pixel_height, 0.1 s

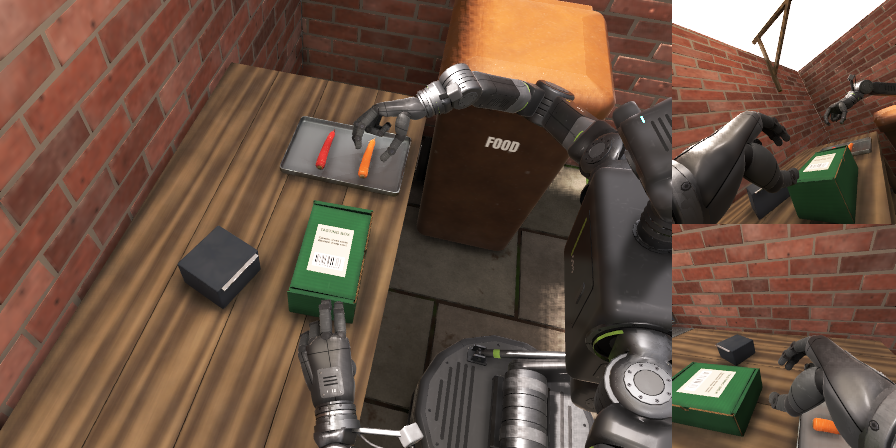R 101 761 764, -42 70 -57, -90 -27 33, 44, tips 14 17 124, 23 76 125, 7 76 126, -10 40 66, -21 39 59. L 27 761 362, 1 49 87, 22 85 -48, 44, tips 15 -17 124, 24 -76 125, 6 -77 125, -10 -40 66, -21 -39 59. Base. Camera 935, 3 80 60, 100 -3 0

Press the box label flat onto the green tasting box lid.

R372146176500500500499t500500500i500500500m500500500r500500500l499500500 L336326176500498499501t500500500i500500500m500500500r500500500l500499499 B500500500
